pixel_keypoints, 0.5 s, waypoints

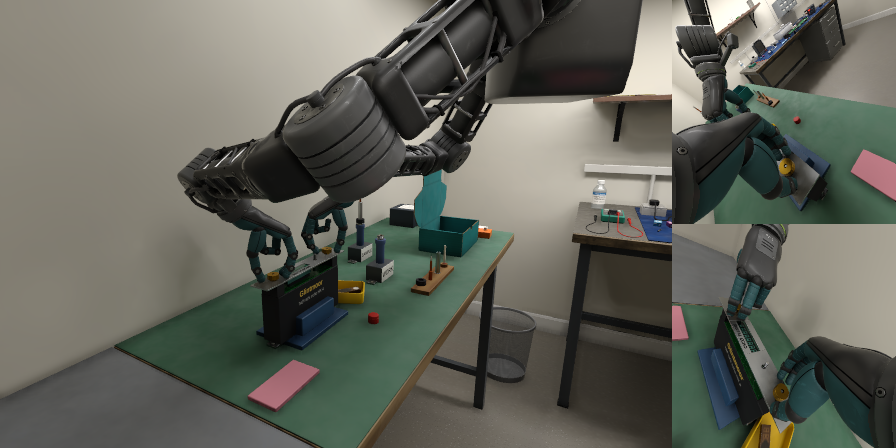R -23 54 931, 1 97 25, -100 2 -4, 33, tips 15 22 124, 24 70 125, 6 71 125, -10 41 63. L -121 95 777, 1 97 24, -83 15 -55, 33, tips 15 -23 124, 24 -70 125, 6 -71 125, -10 -41 62. Base. Camera 432, -1 -97 -24

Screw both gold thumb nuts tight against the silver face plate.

R488457500498529524482539474t500499500i500500500m500500500r501499503 L433481499434580480439564517t500501500i500500500m500500500r500500504 B500500500
